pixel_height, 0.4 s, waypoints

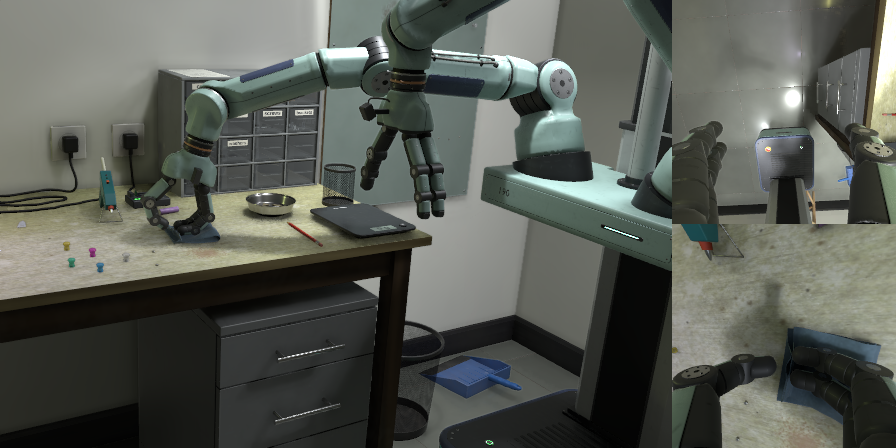R -319 516 1568, -28 96 -7, 84 28 47, 16, tips 0 -20 158, 15 19 160, -15 18 160. L 128 332 1290, 0 100 0, -54 0 84, 152, tips 0 92 177, 15 -91 178, -15 -91 178. Camera 532, 2 29 96, 100 -6 0

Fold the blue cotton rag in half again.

R169227020500500501499i500500500m500501500 L397191200
